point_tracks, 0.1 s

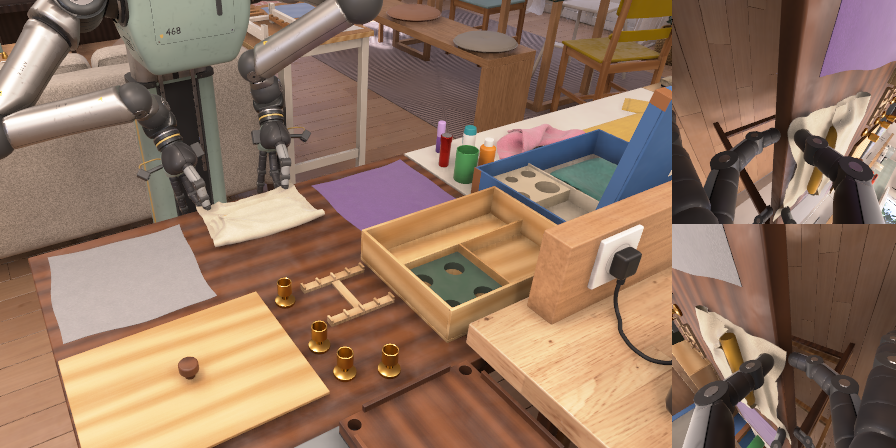R -294 -43 1337, 47 88 4, -39 17 91, 14, tips 0 -20 145, 23 99 133, 0 12 147, -23 103 129. L -128 -95 1418, 17 98 -11, 39 -17 -90, 13, tips 0 20 145, 23 -102 129, 0 -11 147, -23 -101 130. Base. Camera 1505, 0 -84 -55
0: (176.3, 156.0, 1.332)
1: (204.0, 202.3, 1.321)
2: (201.1, 205.3, 1.352)
3: (0.000, -0.020, 0.145)
4: (0.023, 0.099, 0.133)
5: (0.000, 0.012, 0.147)
6: (-0.023, 0.103, 0.129)
10: (272.8, 133.8, 1.431)
11: (283.0, 181.2, 1.403)
12: (278.5, 184.5, 1.433)
13: (0.000, 0.020, 0.145)
14: (0.023, -0.102, 0.129)
15: (0.000, -0.011, 0.147)
16: (-0.023, -0.101, 0.130)
base: (0.000, 0.000, 0.000)

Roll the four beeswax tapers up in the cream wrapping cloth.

0: (176.3, 155.1, 1.329)
1: (204.0, 201.3, 1.320)
2: (201.6, 204.1, 1.347)
4: (0.023, 0.103, 0.129)
5: (0.000, 0.007, 0.147)
6: (-0.023, 0.102, 0.129)
10: (273.3, 133.1, 1.428)
11: (283.2, 180.8, 1.402)
12: (279.3, 183.6, 1.428)
13: (0.000, 0.019, 0.145)
15: (0.000, -0.006, 0.147)
16: (-0.023, -0.103, 0.130)
